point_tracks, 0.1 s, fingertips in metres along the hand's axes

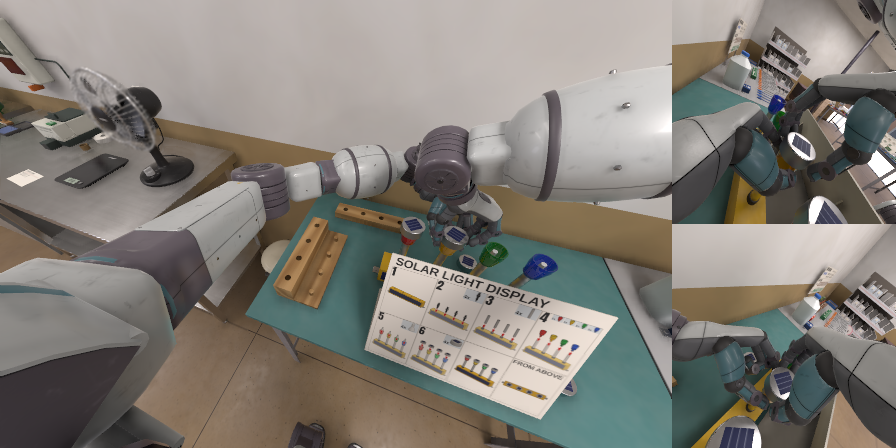R 291 29 543, 0 66 75, 100 1 -1, 60, tips 21 17 153, 34 97 155, 8 97 154. L 294 46 584, -21 94 -25, -97 -18 15, 21, tips 22 -30 153, 23 -86 155, 9 -56 79. Base. Camera 692, 0 -66 -75
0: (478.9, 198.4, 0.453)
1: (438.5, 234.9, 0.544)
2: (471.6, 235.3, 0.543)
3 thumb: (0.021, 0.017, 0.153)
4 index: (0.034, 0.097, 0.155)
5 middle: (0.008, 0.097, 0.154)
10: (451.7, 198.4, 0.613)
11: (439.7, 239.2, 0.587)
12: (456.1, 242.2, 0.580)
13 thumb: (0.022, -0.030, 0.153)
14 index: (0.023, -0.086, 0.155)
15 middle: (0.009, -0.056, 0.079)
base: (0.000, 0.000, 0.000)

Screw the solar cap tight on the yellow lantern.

0: (479.0, 198.4, 0.453)
1: (439.0, 234.9, 0.544)
2: (471.2, 235.3, 0.543)
3 thumb: (0.022, 0.019, 0.153)
4 index: (0.033, 0.097, 0.155)
5 middle: (0.009, 0.097, 0.154)
10: (451.7, 198.4, 0.613)
11: (442.7, 239.7, 0.585)
12: (453.0, 241.6, 0.581)
13 thumb: (0.026, -0.061, 0.144)
14 index: (0.027, -0.056, 0.144)
